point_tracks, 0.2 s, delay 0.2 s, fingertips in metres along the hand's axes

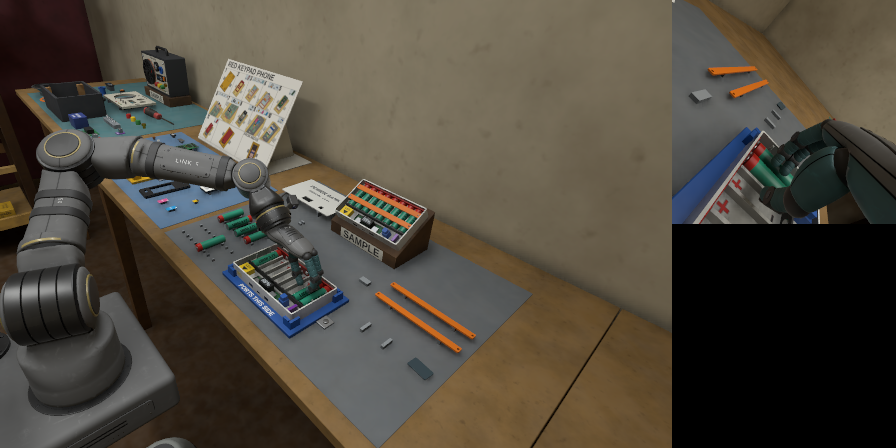R -56 109 727, 10 93 35, 68 20 -71, 21, tips 13 22 104, 20 56 105, 6 56 105. Base. Camera 508, 6 -85 -52
0: (296.2, 221.4, 0.685)
1: (298.0, 278.7, 0.742)
2: (312.0, 285.5, 0.712)
3 thumb: (0.013, 0.022, 0.104)
4 index: (0.020, 0.056, 0.105)
5 middle: (0.006, 0.056, 0.105)
base: (0.000, 0.000, 0.000)

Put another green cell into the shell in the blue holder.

0: (289.5, 205.0, 0.690)
1: (291.0, 262.2, 0.749)
2: (304.7, 268.9, 0.720)
4 index: (0.020, 0.057, 0.105)
